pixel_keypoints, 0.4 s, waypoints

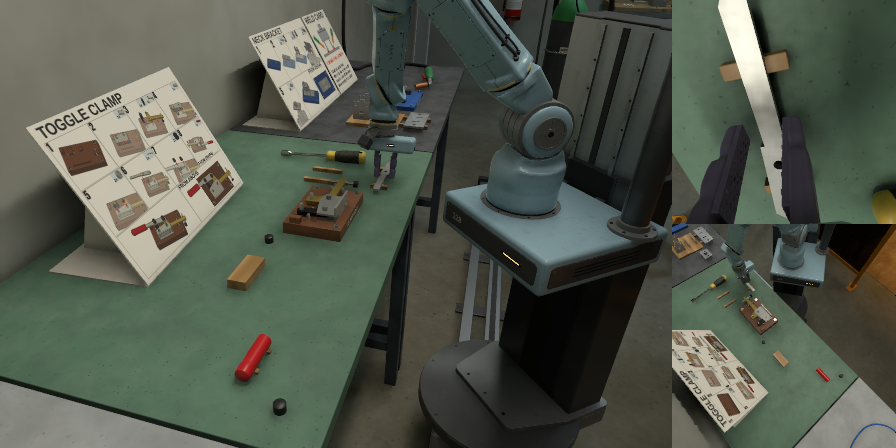R 104 -125 1226, -5 94 34, -96 -14 25, 25. Base. Camera 1363, 1 -87 -49

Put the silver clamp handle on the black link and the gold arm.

R546346500551423500533420500 B500500500
